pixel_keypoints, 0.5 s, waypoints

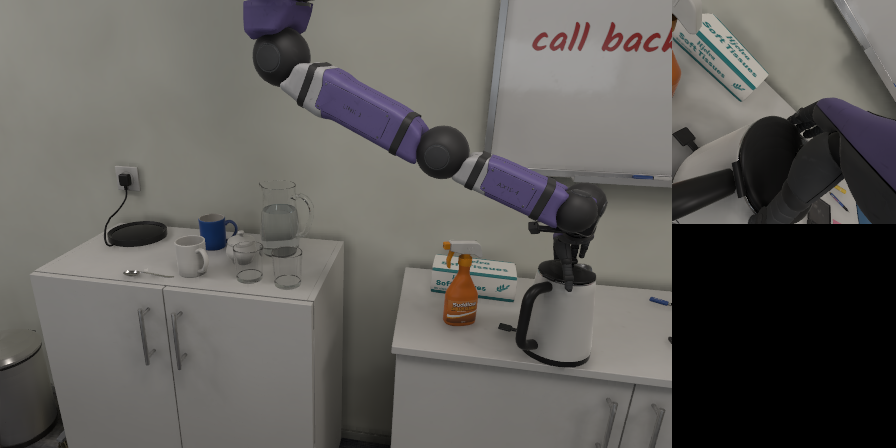R 507 107 1114, 13 93 35, 26 -37 89, 93, tips 14 -18 119, 22 108 117, 5 107 123, -13 108 117, -29 98 101. Base. Camera 607, 1 -94 -35

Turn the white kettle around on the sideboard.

R726496502729588501722553501t501507502i500493502m500496501r500499500l500500500 B500500500
